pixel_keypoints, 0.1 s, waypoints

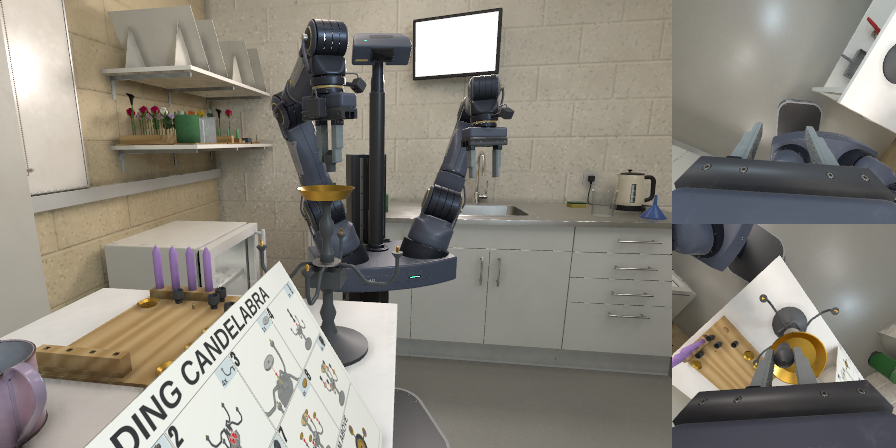R -12 -138 808, 3 97 22, 74 13 -66, 27. L 402 -138 1069, 4 100 9, -98 5 -21, 60. Base. Camera 1330, -1 -98 -20

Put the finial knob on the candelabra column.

R490310474487403459496404486 L646356501 B500500500
